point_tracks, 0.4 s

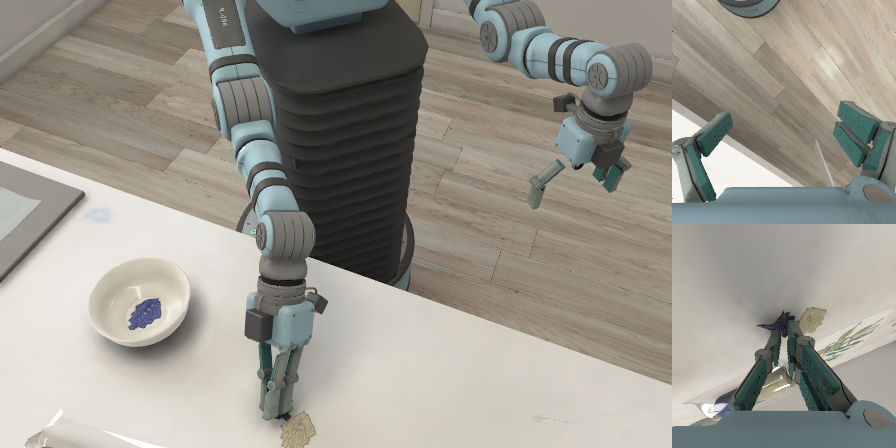R -86 240 845, -9 98 20, 75 20 -63, 8. L 365 -47 977, 0 65 76, 93 -27 24, 120. Camera 1571, 0 -65 -76
0: (278.3, 316.1, 0.821)
1: (264.6, 395.7, 0.854)
2: (278.9, 403.5, 0.836)
10: (591.2, 134.9, 0.886)
11: (604.3, 181.4, 0.993)
12: (529.2, 204.9, 0.960)

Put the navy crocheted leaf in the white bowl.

0: (276.5, 317.4, 0.822)
1: (264.6, 396.6, 0.856)
2: (275.7, 404.3, 0.838)
10: (591.2, 135.7, 0.885)
11: (604.3, 182.1, 0.993)
12: (529.1, 205.5, 0.960)
